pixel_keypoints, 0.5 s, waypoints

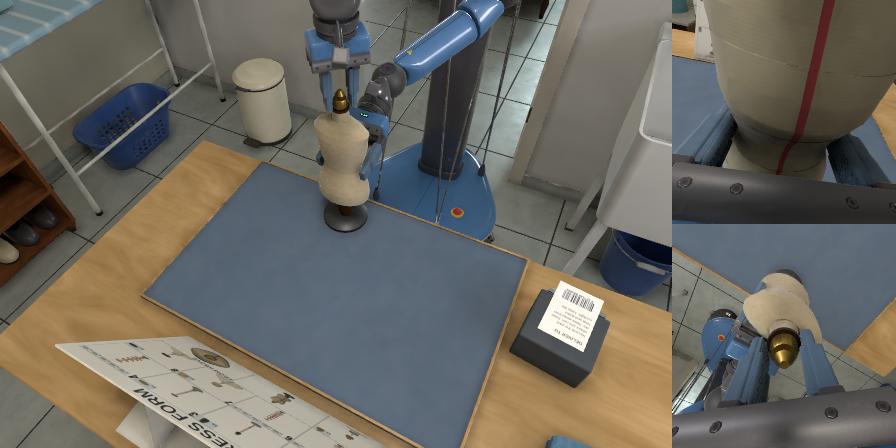R 7 -217 810, 5 63 78, -97 22 -12, 33. L 13 -118 931, -45 84 -30, -88 -35 33, 86. Base. Camera 821, -5 -62 -78

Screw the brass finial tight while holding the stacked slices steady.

R500215500505299516500327483 L531341500484399499528423501 B500500500
